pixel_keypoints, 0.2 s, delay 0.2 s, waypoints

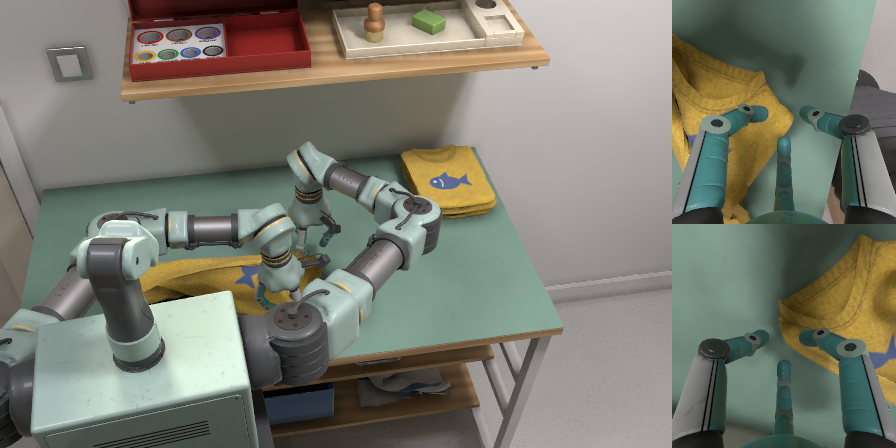R -59 44 1592, -1 71 70, -99 11 -12, 40, tips 0 -28 147, 24 14 146, -24 14 146. L -102 171 1466, 9 70 71, 63 51 -58, 41, tips 0 29 147, 25 -15 146, -25 -14 146. Base. Camera 1993, 1 -71 -70

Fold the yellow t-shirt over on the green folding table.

R473473503487527503459531502t500501500i500500500m500500500 L443565503461634502442607504t500500500i500500500m500500500
